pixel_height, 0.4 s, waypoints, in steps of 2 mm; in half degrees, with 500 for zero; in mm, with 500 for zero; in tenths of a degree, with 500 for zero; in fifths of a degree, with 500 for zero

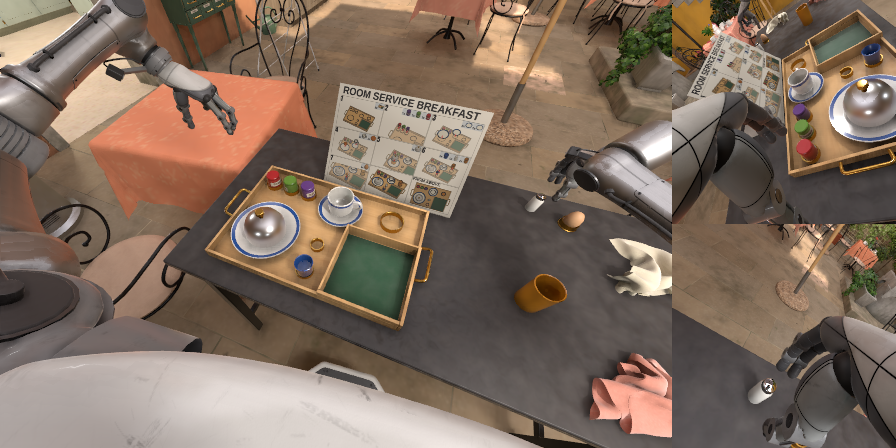R 585 503 478, 0 100 -1, 46 1 89, 55, tips 13 15 134, 25 87 135, 7 87 135, -11 44 72. L -333 405 604, 0 100 0, -100 0 9, 95, tips 10 5 134, 26 -106 136, 6 -107 135, -11 -44 71. Base. Head 14 54. Camera 1457, 0 82 58, 100 0 0

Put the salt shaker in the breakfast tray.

R549187457501506499499t500500500i500501500m500499500r500500500 L209126526500500500501t500500500i500499500m500500500r500500500 B500500500 E496499
